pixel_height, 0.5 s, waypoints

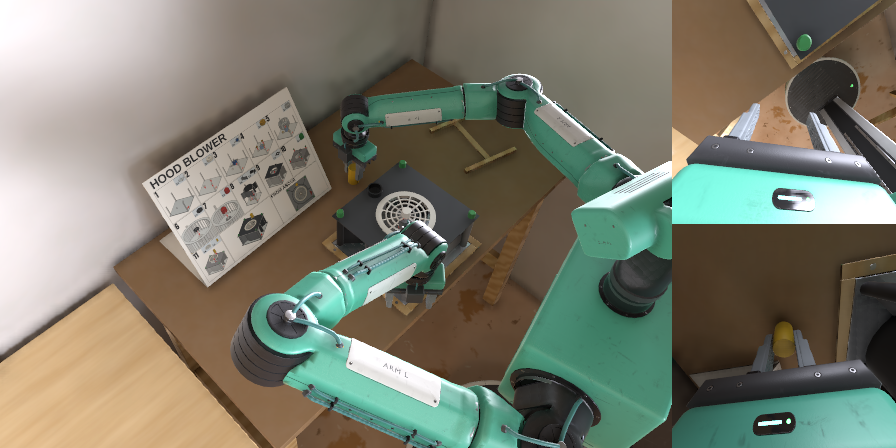R 46 1238 1052, 0 100 0, 71 0 -71, 29. L 149 1116 599, 0 100 1, 100 0 -3, 70. Base. Camera 1277, 0 81 58, 100 0 0

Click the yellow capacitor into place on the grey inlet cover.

R353171038500500500491 L407311148499500500500 B500500500
